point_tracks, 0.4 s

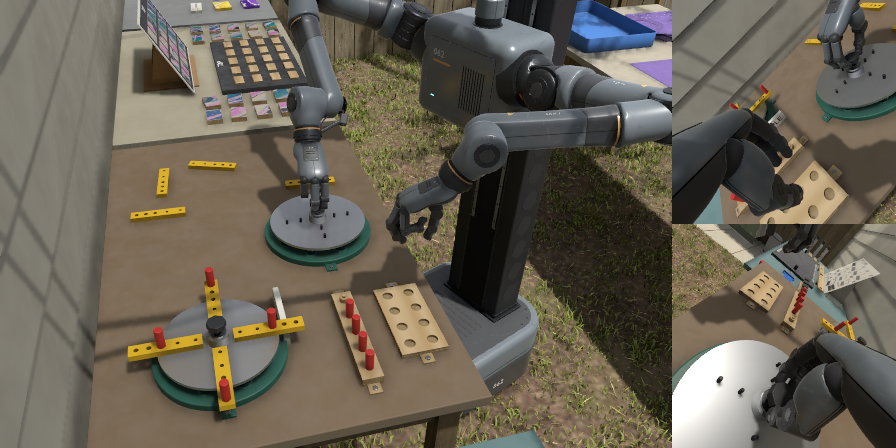R -42 -52 1409, -2 80 59, 14 59 -79, 27, tips 16 24 123, 25 67 124, 6 67 124, -14 43 56. L 151 17 1186, 0 81 58, 100 -1 1, 33, tips 17 -22 124, 26 -72 125, 6 -71 125, -13 -40 66. Base. Camera 871, 0 -81 -58
0: (317.1, 154.3, 1.337)
1: (315.6, 194.4, 1.427)
2: (318.0, 205.9, 1.390)
3: (0.016, 0.024, 0.123)
4: (0.025, 0.067, 0.124)
5: (0.006, 0.067, 0.124)
6: (-0.014, 0.043, 0.056)
10: (418.6, 178.6, 1.116)
11: (427.6, 231.9, 1.186)
12: (399.9, 232.2, 1.185)
13: (0.017, -0.022, 0.124)
14: (0.026, -0.072, 0.125)
15: (0.006, -0.071, 0.125)
16: (-0.013, -0.040, 0.066)
base: (0.000, 0.000, 0.000)

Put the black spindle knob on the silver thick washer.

0: (317.4, 155.3, 1.338)
1: (320.9, 197.4, 1.421)
2: (314.6, 204.5, 1.398)
3: (0.021, 0.054, 0.113)
4: (0.024, 0.051, 0.119)
5: (0.006, 0.053, 0.119)
6: (-0.013, 0.043, 0.056)
10: (418.1, 178.5, 1.116)
11: (427.2, 231.7, 1.186)
12: (399.6, 232.0, 1.186)
14: (0.025, -0.072, 0.125)
